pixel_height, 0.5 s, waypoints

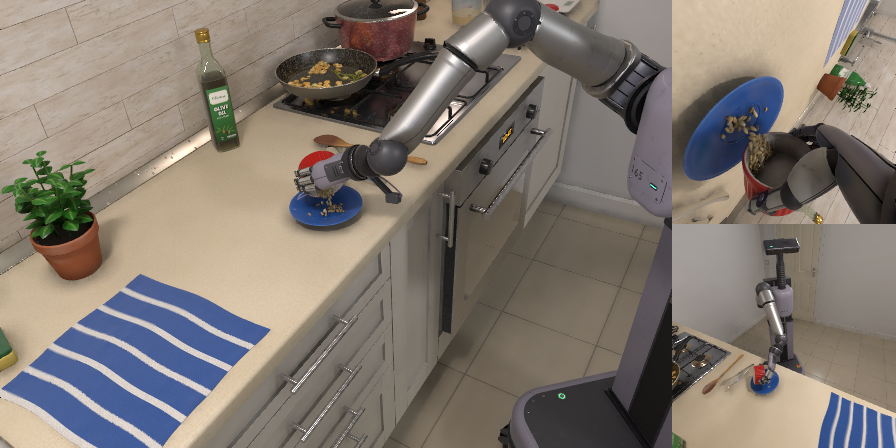R -73 619 989, -18 46 87, -95 16 -28, 81, tips 13 -4 104, 18 94 101, 4 90 106, -10 87 103. Camera 695, -5 60 80, 100 8 0

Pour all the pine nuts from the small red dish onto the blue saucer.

R325177078520504496488t496518501i497485504m502484501r501494501
